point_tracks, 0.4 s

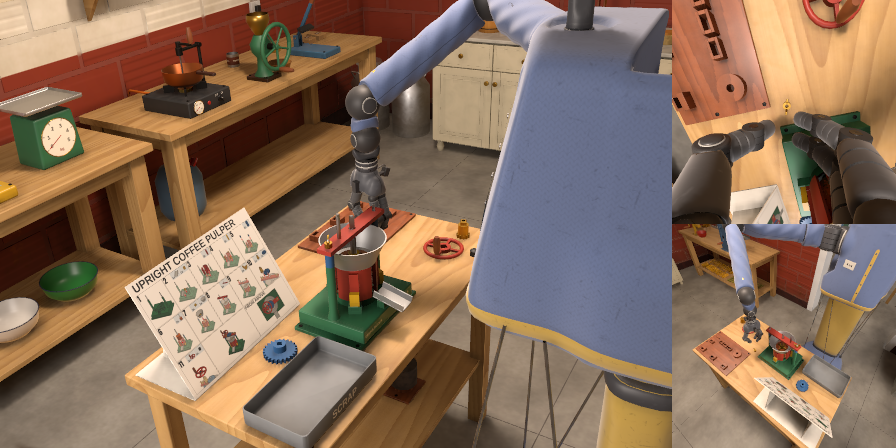R 91 4 1938, 5 87 49, 65 34 -68, 23, tips 0 -23 176, 15 22 178, -15 22 178. Base. Camera 1057, -6 -88 -47
0: (366.4, 186.2, 1.878)
1: (362.5, 221.9, 1.952)
2: (372.9, 227.2, 1.923)
3: (0.000, -0.023, 0.176)
4: (0.015, 0.022, 0.178)
5: (-0.015, 0.022, 0.178)
base: (0.000, 0.000, 0.000)

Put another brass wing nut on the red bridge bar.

0: (369.1, 210.0, 1.915)
1: (364.8, 244.1, 1.989)
2: (375.1, 249.8, 1.960)
